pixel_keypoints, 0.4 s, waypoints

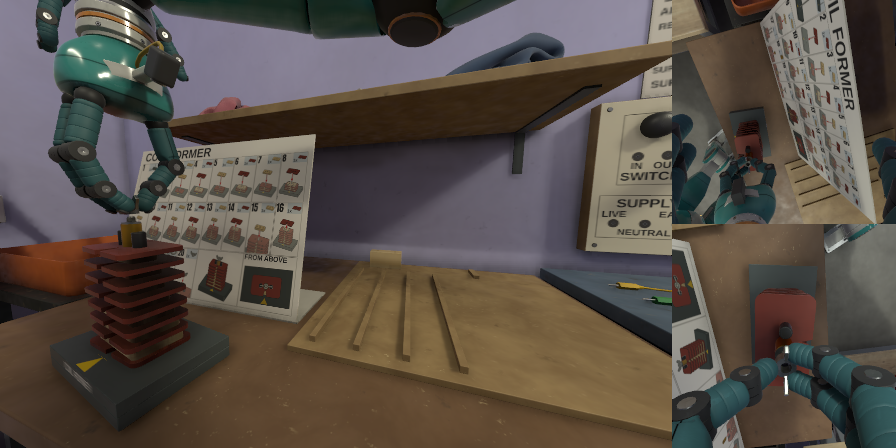R -220 -28 239, -1 100 7, -38 7 -92, 5, tips 0 -13 145, 12 10 146, -12 9 147. L -319 -253 338, 4 97 24, 59 -22 77, 126, tips 0 75 145, 12 -74 147, -12 -74 147. Base. Head -3 6. Camera 182, 0 -100 -10

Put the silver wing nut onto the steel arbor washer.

R287289501306465491283463511t500509496i500491496m500492497 L266119501 B500500500 E500501
